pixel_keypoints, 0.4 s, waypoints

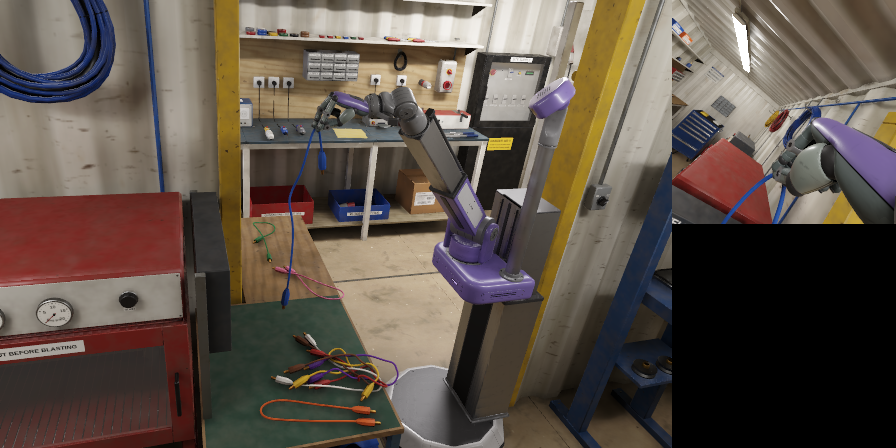R -43 -252 1280, -76 63 17, -63 -63 -46, 0, tips 15 42 123, 23 46 118, 6 53 126, -8 29 64, -17 31 56. Base. Camera 1157, 8 -89 -45

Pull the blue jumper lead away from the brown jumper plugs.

R518305503486358505479347502t506538477i496488493m497475485r500500499l500500501
